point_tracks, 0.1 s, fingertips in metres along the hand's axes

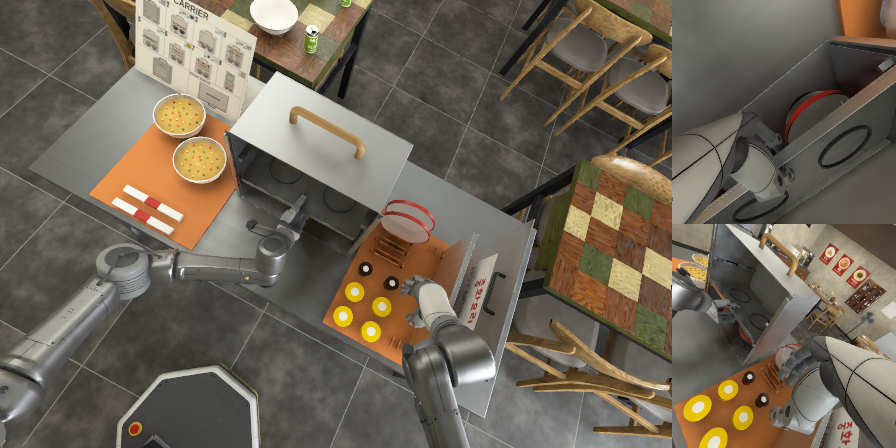R 169 187 792, -17 33 93, 3 -94 34, 39, tips 14 23 134, 25 78 135, 6 79 135, -12 79 132. L -98 -76 1023, 47 -84 27, 14 -23 -96, 0, tips 17 -41 131, 24 -55 134, 7 -55 134, -11 -55 129. Base. Camera 1077, 17 -33 -93
0: (430.0, 297.0, 0.681)
1: (408.2, 316.5, 0.782)
2: (407.2, 290.5, 0.802)
3 thumb: (0.014, 0.023, 0.134)
4 index: (0.025, 0.078, 0.135)
5 middle: (0.006, 0.079, 0.135)
6 ring: (-0.012, 0.079, 0.132)
10: (282.1, 231.4, 0.991)
11: (302.8, 196.7, 1.013)
12: (302.4, 198.7, 1.033)
13 thumb: (0.017, -0.041, 0.131)
14 index: (0.024, -0.055, 0.134)
15 middle: (0.007, -0.055, 0.134)
16 ring: (-0.011, -0.055, 0.129)
base: (0.000, 0.000, 0.000)

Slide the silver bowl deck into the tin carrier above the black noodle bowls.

0: (430.0, 297.2, 0.680)
1: (408.2, 316.6, 0.782)
2: (407.1, 290.7, 0.802)
3 thumb: (0.014, 0.024, 0.134)
10: (283.4, 229.8, 1.000)
11: (304.0, 195.4, 1.022)
12: (303.6, 197.5, 1.041)
13 thumb: (0.010, -0.069, 0.118)
14 index: (0.020, -0.034, 0.123)
15 middle: (0.006, -0.046, 0.128)
16 ring: (-0.011, -0.053, 0.128)
